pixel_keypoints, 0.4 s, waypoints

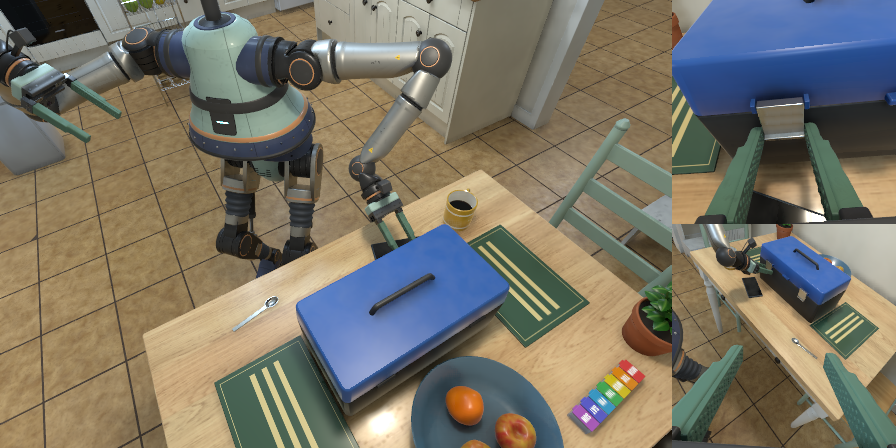R -469 -199 726, 80 54 26, -25 70 -67, 80. L 173 61 891, 47 88 -10, -86 43 -28, 40. Camera 841, -6 -63 -77

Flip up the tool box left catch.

R203291500 L550463461559538503576523501
